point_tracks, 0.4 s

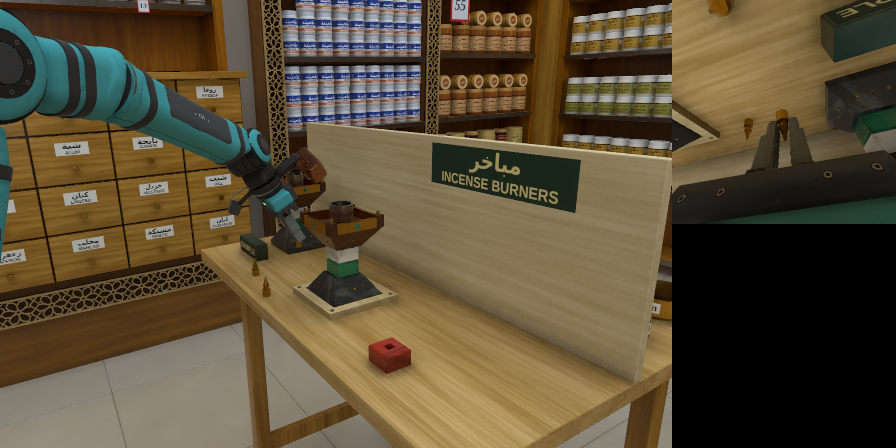R -89 25 1126, 45 78 44, -45 -23 86, 13. Camera 395, -3 -96 -27
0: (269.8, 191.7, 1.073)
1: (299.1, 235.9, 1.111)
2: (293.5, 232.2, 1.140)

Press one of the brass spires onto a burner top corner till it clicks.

0: (290.5, 170.5, 0.995)
1: (317.4, 216.6, 1.052)
2: (312.2, 214.5, 1.067)
